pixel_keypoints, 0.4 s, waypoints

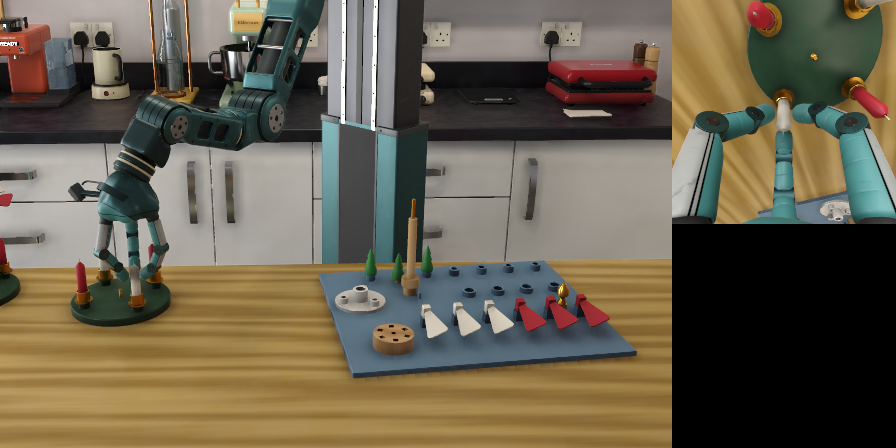R -321 72 1273, -1 94 34, 73 -23 65, 21, tips 0 -19 152, 16 9 152, -16 9 151. Base. Camera 600, 1 -94 -35

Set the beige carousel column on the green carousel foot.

R311410493304524492329514495t500499501i501501501m499501501 B500500500
